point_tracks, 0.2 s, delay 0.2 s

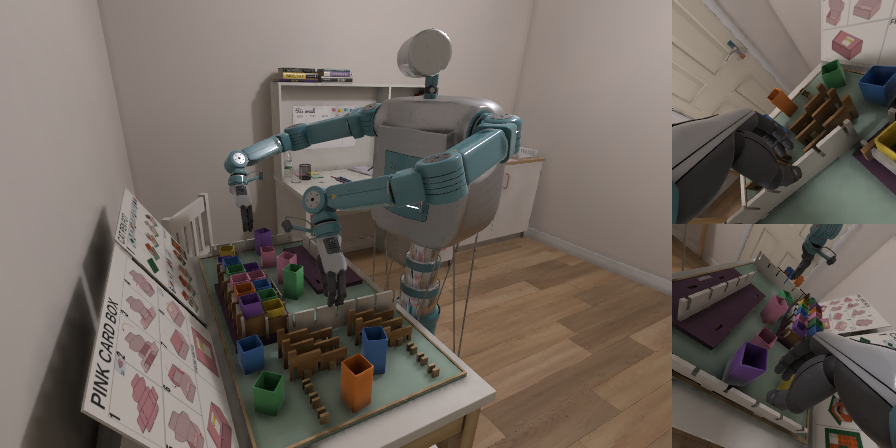R -301 6 1208, -2 93 36, 31 35 -88, 25, tips 15 27 124, 23 67 126, 7 66 125. L -13 166 822, -2 93 36, -40 -34 85, 25, tips 15 -27 124, 24 -67 125, 7 -67 125. Base. Camera 564, 2 -93 -37
0: (243.4, 190.6, 1.164)
1: (245.4, 222.5, 1.228)
2: (246.5, 227.2, 1.188)
3: (0.015, 0.027, 0.124)
4: (0.023, 0.067, 0.126)
5: (0.007, 0.066, 0.125)
10: (330.2, 247.8, 0.778)
11: (325.7, 290.1, 0.841)
12: (333.2, 300.2, 0.803)
13: (0.015, -0.027, 0.124)
14: (0.024, -0.067, 0.125)
15: (0.007, -0.067, 0.125)
base: (0.000, 0.000, 0.000)

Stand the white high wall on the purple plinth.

0: (237.4, 199.3, 1.185)
1: (238.8, 230.3, 1.248)
2: (241.6, 235.0, 1.210)
3: (0.015, 0.026, 0.124)
4: (0.023, 0.067, 0.125)
5: (0.007, 0.067, 0.125)
10: (330.2, 247.8, 0.778)
11: (325.8, 290.1, 0.841)
12: (333.3, 300.2, 0.803)
